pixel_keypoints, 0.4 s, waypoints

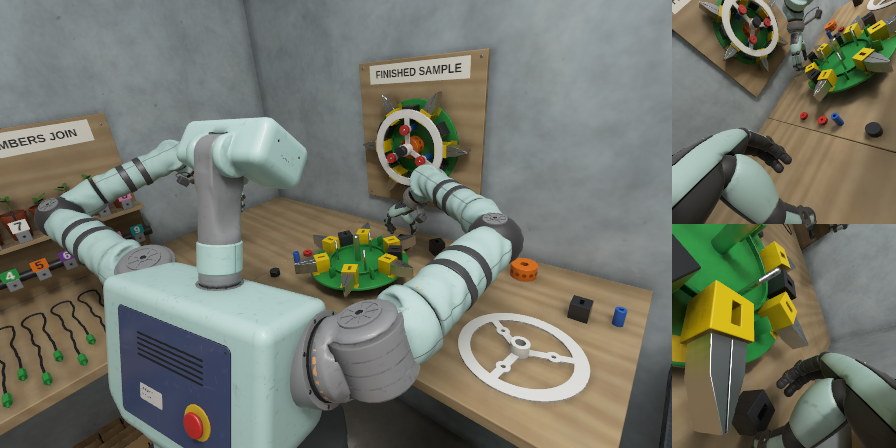R 192 19 1015, 29 72 63, -83 -14 54, 49, tips 12 8 105, 20 70 106, 6 70 105. L -305 -39 1010, 11 91 40, -90 26 -35, 49, tips 13 -9 104, 20 -70 105, 5 -70 105. Base. Camera 1363, -11 -91 -41

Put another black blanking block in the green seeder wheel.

R557466504574515506555510502t500505500i500495500m500495500 L383418500382482502403475499t500500501m500500500 B500500500
